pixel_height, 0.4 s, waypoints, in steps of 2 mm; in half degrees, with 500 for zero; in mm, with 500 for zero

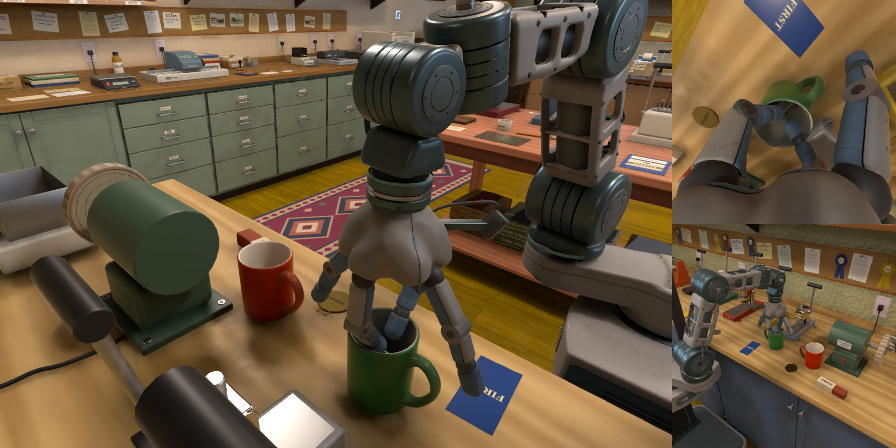R 61 317 362, 0 100 0, -68 0 -73, 9, tips 0 -14 157, 103 0 153, 0 14 157, -103 0 153. Camera 1269, 1 45 89, 100 -2 0

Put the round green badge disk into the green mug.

R386322482499500501501t500500500i509500495m500501500r491500495
